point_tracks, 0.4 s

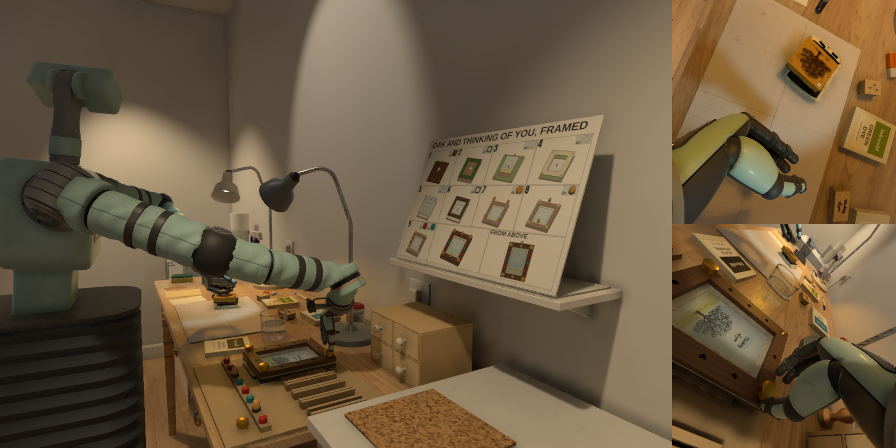R -17 290 1023, 0 100 9, -26 -9 96, 30, tips 13 18 105, 18 60 105, 3 60 105. L -354 213 1410, 88 39 27, 46 -83 -31, 13, tips 10 -16 105, 17 -43 105, 3 -42 105. Base. Camera 445, -1 -100 -9
0: (327.6, 293.9, 1.012)
1: (330.5, 346.0, 0.999)
2: (325.5, 338.6, 1.047)
3: (0.013, 0.018, 0.105)
4: (0.018, 0.060, 0.105)
5: (0.003, 0.060, 0.105)
10: (194.6, 273.6, 1.377)
11: (231.3, 282.5, 1.405)
12: (227.5, 290.3, 1.415)
13: (0.010, -0.016, 0.105)
14: (0.017, -0.043, 0.105)
15: (0.003, -0.042, 0.105)
base: (0.000, 0.000, 0.000)

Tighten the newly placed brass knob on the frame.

0: (327.3, 294.9, 1.014)
1: (330.5, 346.8, 1.001)
2: (325.0, 339.9, 1.046)
3: (0.013, 0.021, 0.105)
4: (0.018, 0.059, 0.105)
5: (0.003, 0.059, 0.105)
10: (194.4, 273.6, 1.377)
11: (231.1, 282.4, 1.405)
12: (227.3, 290.2, 1.415)
14: (0.017, -0.042, 0.105)
15: (0.003, -0.041, 0.105)
